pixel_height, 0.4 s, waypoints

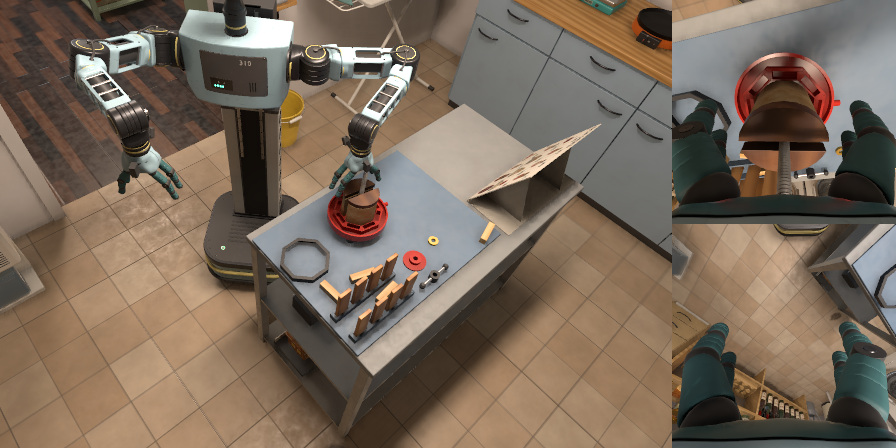R -383 944 791, 0 100 0, 100 0 -6, 112, tips 19 -66 131, 19 66 131, -19 66 131, -19 -66 131. L 163 1114 1000, 2 100 -3, 86 0 50, 112, tips 19 75 126, 19 -75 126, -19 -74 126, -19 75 126. Base. Camera 1285, 7 80 60, 100 -9 0

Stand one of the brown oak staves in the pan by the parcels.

R149186341500500500500 L360150306501500500500t500500500i500500500m500499499r500500500 B500500500
